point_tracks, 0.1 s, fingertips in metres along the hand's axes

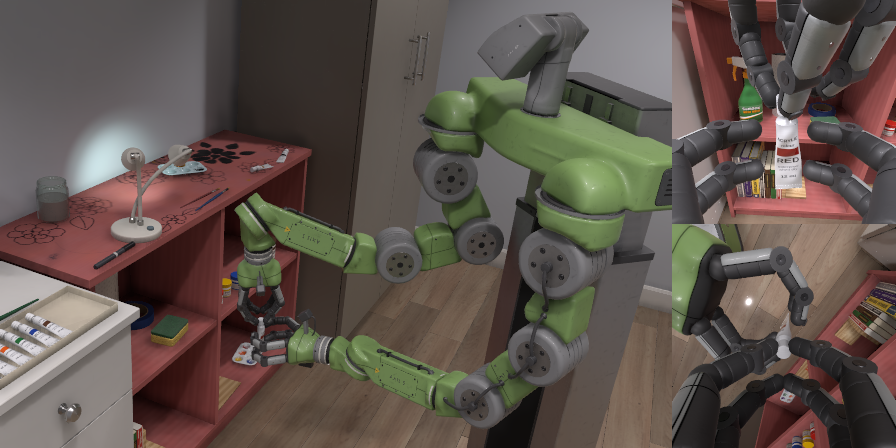R -167 199 1617, -3 85 52, -99 6 -15, 7, tips 18 -12 146, 18 12 146, -18 5 146, -18 -7 146. L -176 250 1628, -93 -13 35, 37 -35 86, 34, tips 18 25 131, 18 -25 131, -18 -24 130, -18 24 130. Camera 1534, 9 -91 -41
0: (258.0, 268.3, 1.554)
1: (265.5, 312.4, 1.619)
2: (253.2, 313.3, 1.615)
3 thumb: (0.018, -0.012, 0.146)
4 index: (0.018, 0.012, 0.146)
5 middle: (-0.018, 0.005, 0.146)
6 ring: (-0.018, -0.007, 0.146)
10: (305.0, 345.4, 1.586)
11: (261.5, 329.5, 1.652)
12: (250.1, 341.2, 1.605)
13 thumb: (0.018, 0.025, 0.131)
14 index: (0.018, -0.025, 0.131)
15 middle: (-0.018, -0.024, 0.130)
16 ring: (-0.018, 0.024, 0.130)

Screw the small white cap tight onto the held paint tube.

0: (257.3, 268.9, 1.552)
1: (263.3, 312.3, 1.618)
2: (254.3, 313.4, 1.614)
3 thumb: (0.019, -0.006, 0.144)
4 index: (0.017, 0.004, 0.143)
5 middle: (-0.018, -0.002, 0.143)
6 ring: (-0.018, 0.000, 0.143)
10: (304.5, 344.7, 1.586)
11: (261.0, 328.9, 1.651)
12: (249.6, 340.6, 1.605)
13 thumb: (0.018, 0.026, 0.131)
14 index: (0.018, -0.026, 0.131)
15 middle: (-0.018, -0.025, 0.130)
16 ring: (-0.018, 0.025, 0.130)
